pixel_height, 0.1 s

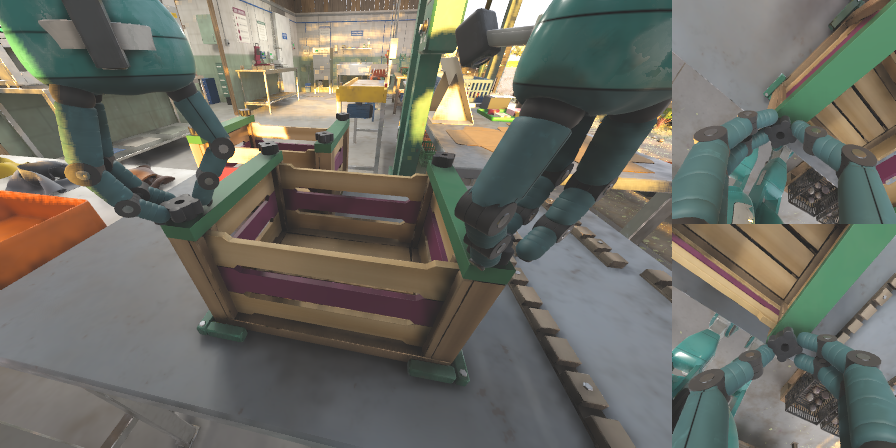R 120 106 123, -1 100 0, 88 1 47, 20, tips 0 -18 145, 12 21 147, -12 17 145. L -147 105 189, 0 100 0, 85 0 52, 16, tips 0 16 144, 12 -14 145, -12 -21 147. Base. Head 10 36. Camera 296, 0 59 81, 100 0 0

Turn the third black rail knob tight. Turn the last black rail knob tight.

R498241191500557500484t500503499i500495499m500499500 L185195190501555500485t500497499i500500500m500506499 B500500500
